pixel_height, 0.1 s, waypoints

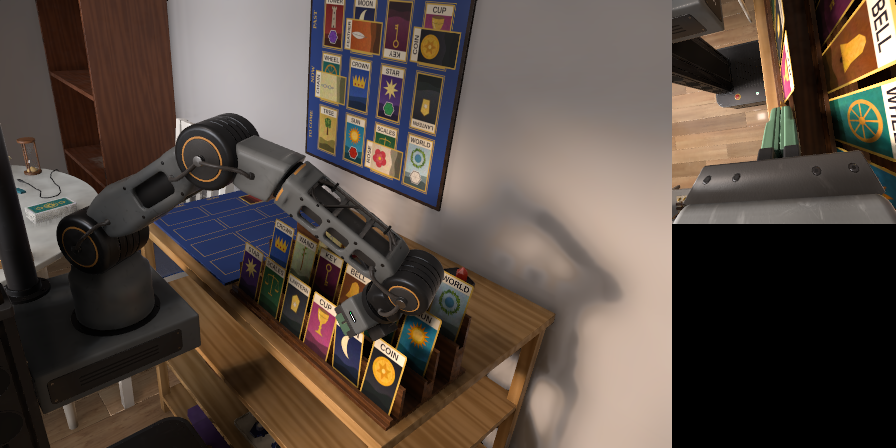R 53 508 668, -43 77 48, 75 0 66, 0. Base. Camera 635, 3 44 90, 100 -6 0

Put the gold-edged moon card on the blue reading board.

R348278213501500500500 B500500500
